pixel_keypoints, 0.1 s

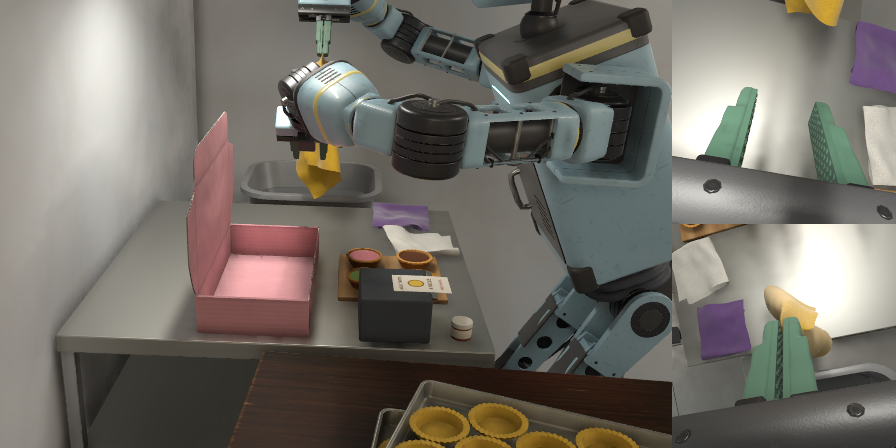R -28 -372 1627, -4 99 -17, -100 -4 2, 2. L -50 -138 1459, 1 42 91, 100 4 -3, 40. Base. Camera 580, 3 -94 -35

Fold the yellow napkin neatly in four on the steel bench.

R488162500492240500480240500
